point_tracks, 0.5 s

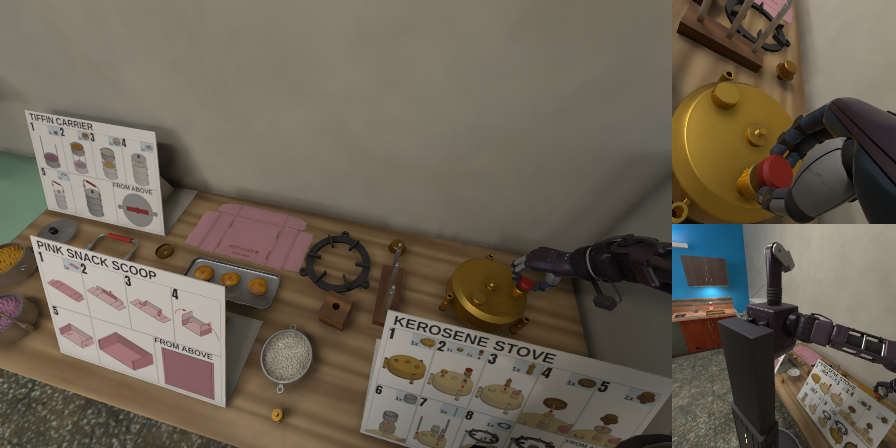R 418 128 685, 2 62 78, -77 -49 41, 23, tips 13 21 104, 20 57 105, 5 57 105, -9 36 47, -18 35 43. Base. Camera 756, 0 -62 -78
0: (555.4, 251.2, 0.592)
1: (536.3, 287.2, 0.677)
2: (516.2, 276.0, 0.694)
3: (0.013, 0.021, 0.104)
4: (0.020, 0.057, 0.105)
5: (0.005, 0.057, 0.105)
6: (-0.009, 0.036, 0.047)
7: (-0.018, 0.035, 0.043)
base: (0.000, 0.000, 0.000)

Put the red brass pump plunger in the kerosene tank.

0: (552.3, 254.4, 0.600)
1: (530.3, 287.6, 0.688)
2: (517.3, 280.3, 0.700)
3: (0.014, 0.035, 0.100)
4: (0.019, 0.051, 0.103)
5: (0.005, 0.051, 0.103)
6: (-0.009, 0.035, 0.047)
7: (-0.018, 0.034, 0.043)
